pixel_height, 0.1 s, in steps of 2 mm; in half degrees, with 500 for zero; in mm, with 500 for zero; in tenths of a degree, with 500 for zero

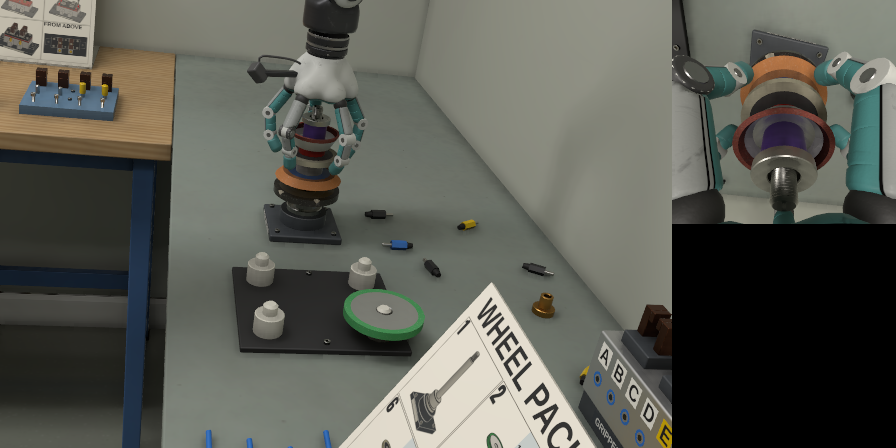R 27 436 1139, 0 100 0, 54 0 84, 93, tips 0 -55 146, 52 -17 146, 32 44 146, -32 44 146, -52 -17 146. Base. Camera 1384, 6 43 90, 99 -14 0

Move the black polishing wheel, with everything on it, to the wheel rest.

R311151474500500500498t500502500i498501500m499499500r501499500l502501500 B500500500
